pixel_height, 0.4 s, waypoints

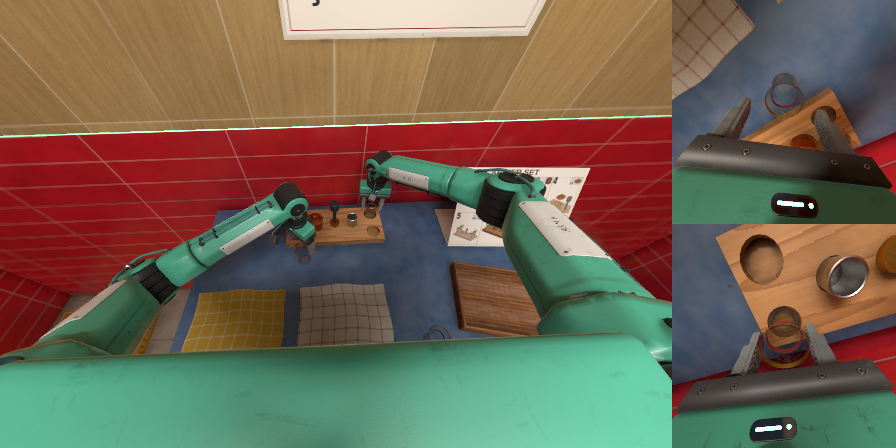R 142 673 597, 0 100 0, -100 0 9, 55. L -115 630 398, 0 100 1, -75 0 67, 84. Base. Camera 752, 0 80 60, 100 0 0

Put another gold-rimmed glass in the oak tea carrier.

R371205078500500500490 L302250067 B500500500
